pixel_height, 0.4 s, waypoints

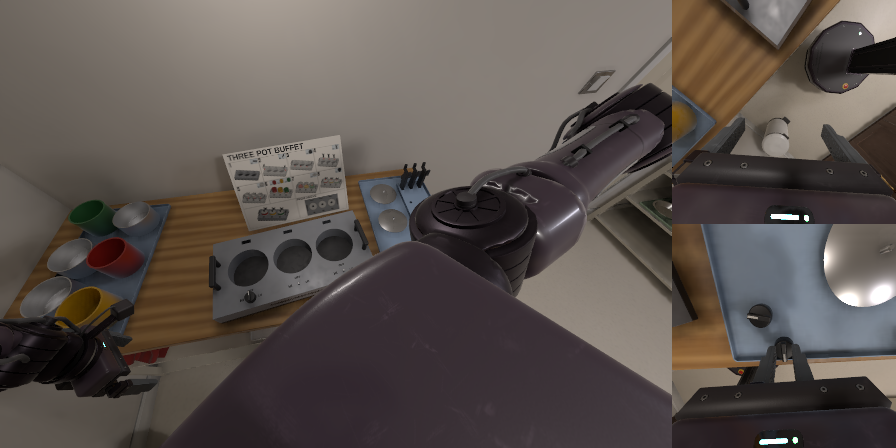R 269 725 265, 0 100 0, 98 0 20, 22. L -416 547 29, 1 100 0, 76 0 -64, 110. Base. Head -49 55. Camera 761, 0 82 57, 100 0 0

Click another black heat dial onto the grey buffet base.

R416282035500502500500 L134362215500500500500 B500500500
